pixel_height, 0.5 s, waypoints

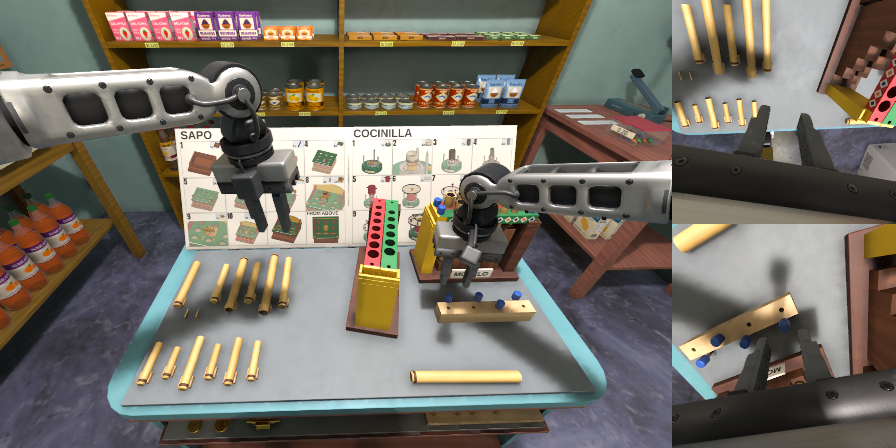R 237 445 377, 1 100 -4, -98 2 18, 32. L -104 301 374, 12 99 -2, 98 -12 -17, 32. Base. Head 0 39. Camera 553, 0 63 78, 100 0 0

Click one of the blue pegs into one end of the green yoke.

R448294058500500501500 L273223251 B500500500
